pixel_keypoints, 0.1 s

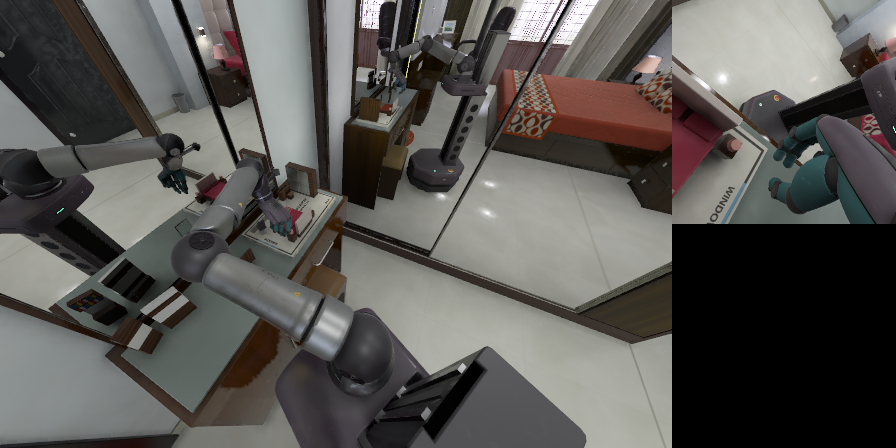R -211 21 829, -23 70 67, 88 45 -17, 19, tips 15 31 124, 24 65 125, 6 65 125, -10 40 66, -22 39 59. Base. Head -38 48. Camera 775, 0 -66 -75

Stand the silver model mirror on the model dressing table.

R427480495421516487432524481t500497501i500501500m500501501r500500500l500500501 B500500500 E500500
